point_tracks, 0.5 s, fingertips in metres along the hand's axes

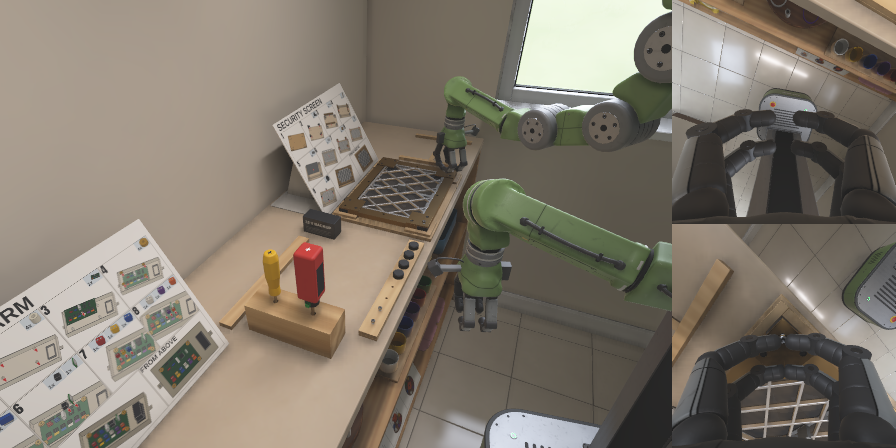R 363 -174 1368, 3 83 56, 33 52 -79, 3, tips 18 -10 131, 18 9 131, -18 6 129, -18 -6 130. L 254 178 799, 3 83 56, 9 -56 82, 16, tips 18 16 131, 18 -16 131, -18 -16 131, -18 16 131. Base. Camera 676, -3 -83 -56
0: (451.7, 134.3, 1.301)
1: (445.1, 167.8, 1.377)
2: (449.0, 170.8, 1.359)
3 thumb: (0.018, -0.010, 0.131)
4 index: (0.018, 0.009, 0.131)
5 middle: (-0.018, 0.006, 0.129)
6 ring: (-0.018, -0.006, 0.130)
10: (479.5, 268.6, 0.731)
11: (467.5, 310.3, 0.813)
12: (470.8, 324.5, 0.784)
13 thumb: (0.018, 0.016, 0.131)
14 index: (0.018, -0.016, 0.131)
15 middle: (-0.018, -0.016, 0.131)
16 ring: (-0.018, 0.016, 0.131)
base: (0.000, 0.000, 0.000)

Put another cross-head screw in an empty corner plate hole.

0: (451.5, 134.9, 1.302)
1: (445.2, 168.5, 1.377)
2: (448.5, 171.1, 1.362)
3 thumb: (0.018, -0.007, 0.129)
4 index: (0.018, 0.004, 0.128)
5 middle: (-0.018, 0.003, 0.128)
6 ring: (-0.018, -0.002, 0.128)
10: (479.4, 268.7, 0.731)
11: (467.5, 310.3, 0.814)
12: (470.9, 324.6, 0.784)
14 index: (0.018, -0.016, 0.130)
15 middle: (-0.018, -0.017, 0.130)
16 ring: (-0.018, 0.017, 0.130)
